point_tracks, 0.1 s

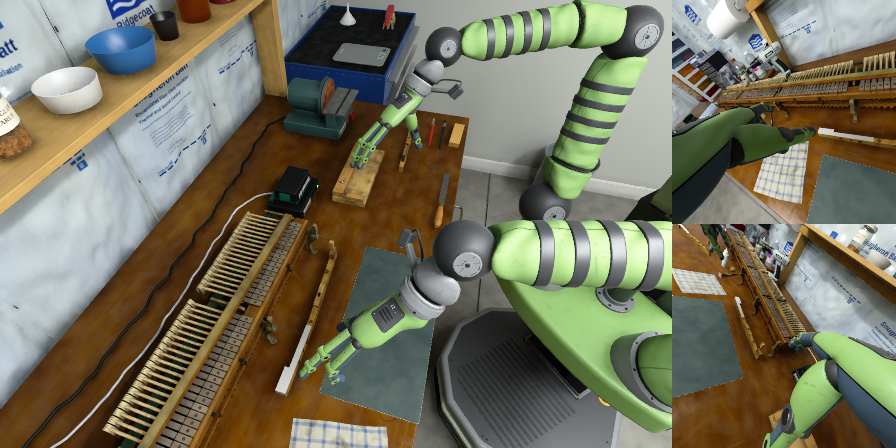R 142 -170 924, 2 66 75, -89 35 -28, 118, tips 15 -30 140, 25 142 130, 5 149 137. L 63 211 624, 2 66 75, 89 -35 28, 48, tips 75 -72 126, 27 -162 112, 6 -108 144. Camera 1720, -2 -66 -75
0: (398.5, 108.7, 0.834)
1: (417.3, 144.3, 0.943)
2: (368.8, 161.5, 0.904)
3: (0.015, -0.030, 0.140)
4: (0.025, 0.142, 0.130)
5: (0.005, 0.149, 0.137)
10: (377.7, 316.6, 0.535)
11: (391.0, 342.8, 0.634)
12: (355.2, 361.3, 0.615)
13: (0.075, -0.072, 0.126)
14: (0.027, -0.162, 0.112)
15: (0.006, -0.108, 0.144)

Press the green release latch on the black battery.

0: (398.7, 108.6, 0.834)
1: (417.4, 144.3, 0.943)
2: (368.9, 161.4, 0.904)
4: (0.025, 0.141, 0.130)
5: (0.005, 0.148, 0.137)
10: (378.9, 316.5, 0.534)
11: (386.2, 345.6, 0.630)
12: (361.9, 358.2, 0.617)
13: (0.069, -0.097, 0.112)
15: (0.006, -0.107, 0.144)
